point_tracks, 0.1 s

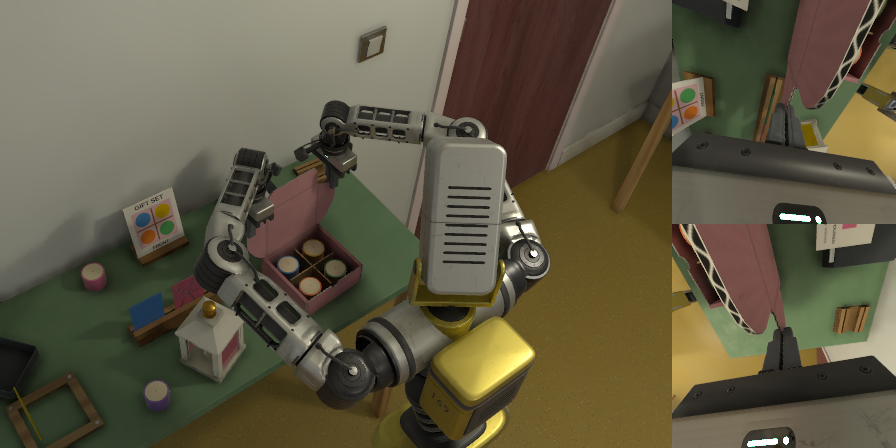R -9 -101 1906, -4 63 78, -65 -60 46, 2. L -195 15 1791, -9 67 74, 65 60 -46, 2. Base. Camera 1592, 7 -64 -76
0: (333.1, 145.6, 1.813)
1: (334.4, 183.4, 1.901)
2: (328.5, 178.2, 1.911)
10: (249.3, 193.0, 1.703)
11: (251.6, 232.8, 1.787)
12: (245.8, 227.0, 1.796)
base: (0.000, 0.000, 0.000)

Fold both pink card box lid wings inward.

0: (333.8, 146.6, 1.811)
1: (335.0, 185.0, 1.898)
2: (329.3, 178.9, 1.910)
10: (250.6, 193.8, 1.701)
11: (253.7, 233.7, 1.785)
12: (246.5, 227.8, 1.795)
